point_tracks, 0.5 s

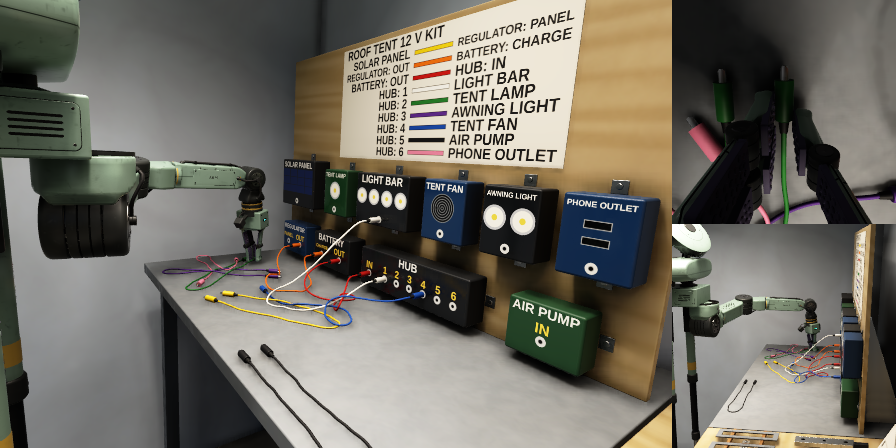R -256 99 1294, 0 96 27, 93 10 -35, 12. Base. Camera 350, 5 -99 -16
0: (251.8, 217.7, 1.261)
1: (249.6, 253.7, 1.299)
2: (258.2, 255.0, 1.288)
base: (0.000, 0.000, 0.000)

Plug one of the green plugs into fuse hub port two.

0: (240.1, 182.8, 1.182)
1: (240.1, 222.4, 1.219)
2: (245.7, 223.1, 1.211)
